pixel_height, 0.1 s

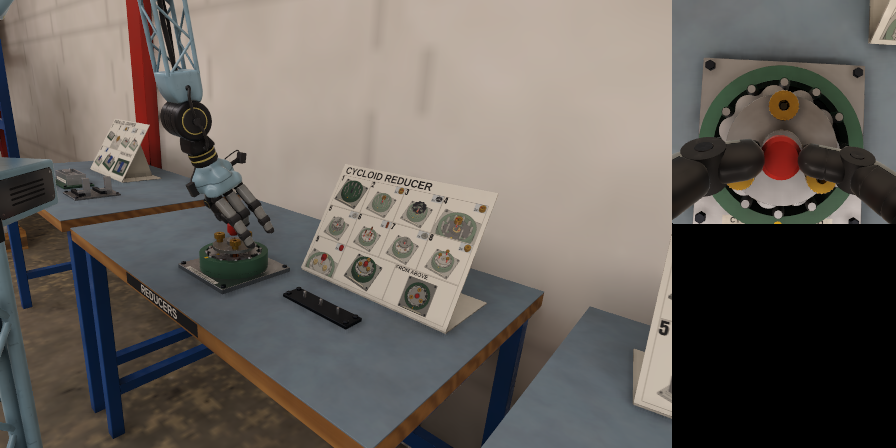R -234 309 986, 28 91 31, 73 0 -68, 21, tips 0 -25 158, 30 95 176, 0 19 161, -30 94 176. Camera 432, 2 29 96, 100 -5 0

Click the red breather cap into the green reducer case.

R235227110499500500485t500509495i500500500m500485493r500500500
